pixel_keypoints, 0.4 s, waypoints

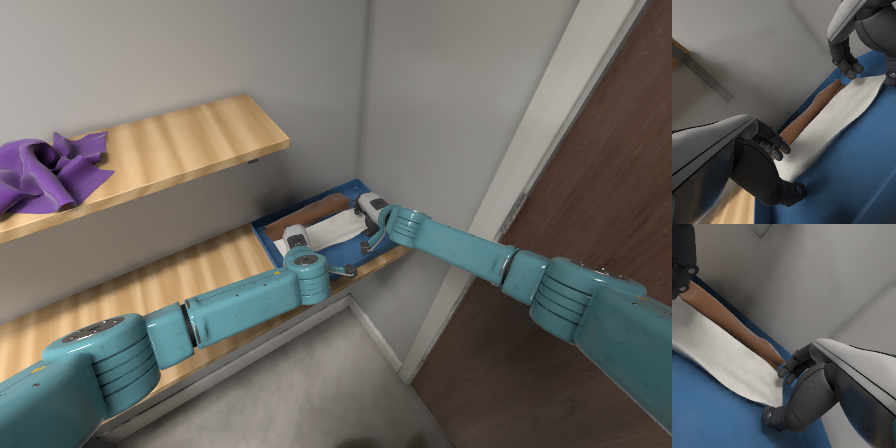R 71 -9 794, -12 37 92, -32 -89 32, 46, tips 15 15 124, 21 76 125, 4 76 126. L -90 67 725, -13 37 92, 32 89 -32, 46, tips 15 -15 125, 21 -76 126, 4 -76 125. Base. Camera 612, 0 -67 -74

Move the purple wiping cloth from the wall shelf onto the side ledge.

R539457480531504482524475481t500503500i500500500m500500500 L463509478466553481458519480t500497500i500500500m500500500 B500500500
